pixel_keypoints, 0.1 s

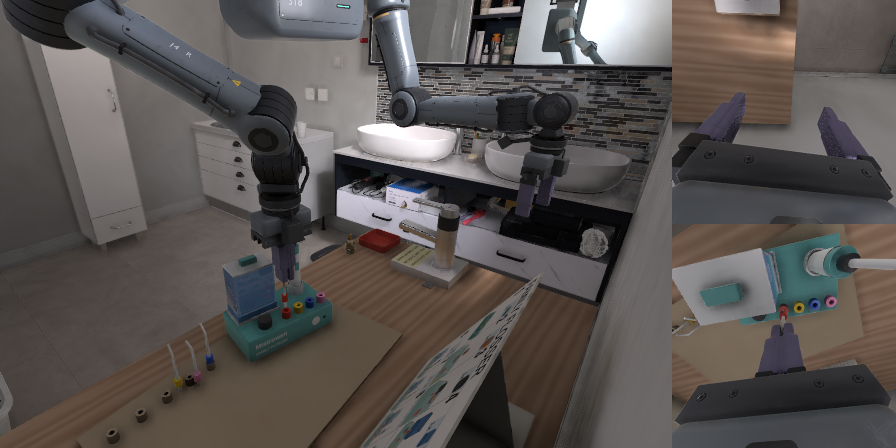R -94 89 681, 0 91 41, 79 -25 57, 3. L 450 -44 851, 0 91 41, 76 -26 60, 94. Base. Camera 1320, 0 -91 -41

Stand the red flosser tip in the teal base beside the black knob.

R444483500445576502452571497 L707392500
